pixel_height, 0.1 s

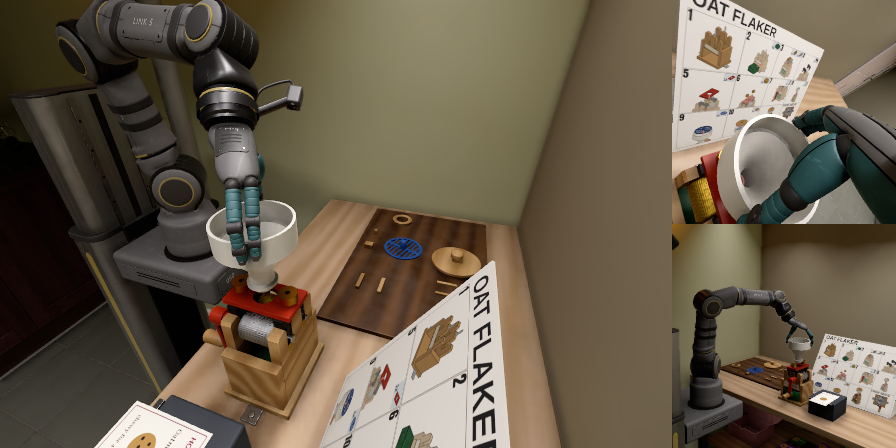R -98 188 310, 1 100 0, 15 -1 -99, 81, tips 14 -15 101, 18 93 102, 3 91 105. Base. Camera 453, -1 51 86, 100 2 0

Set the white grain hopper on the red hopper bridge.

R255232258500500500499t497509502i499486504m500487502 B500500500
